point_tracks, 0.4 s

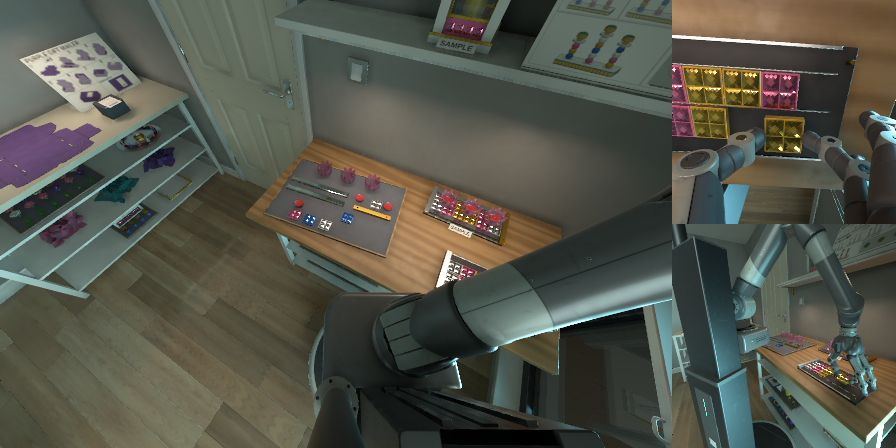R 603 265 739, 0 52 85, 88 40 -24, 42, tips 0 -34 175, 30 96 176, 0 31 178, -30 95 176. Camera 824, 0 -53 -85
0: (547.5, 294.2, 0.636)
1: (507.9, 298.8, 0.746)
2: (528.2, 308.0, 0.731)
3: (0.000, -0.034, 0.175)
4: (0.030, 0.096, 0.176)
5: (0.000, 0.031, 0.178)
6: (-0.030, 0.095, 0.176)

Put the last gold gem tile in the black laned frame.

0: (544.2, 294.6, 0.645)
1: (508.3, 300.6, 0.752)
2: (523.8, 307.5, 0.740)
3: (0.000, -0.023, 0.173)
5: (0.000, 0.015, 0.172)
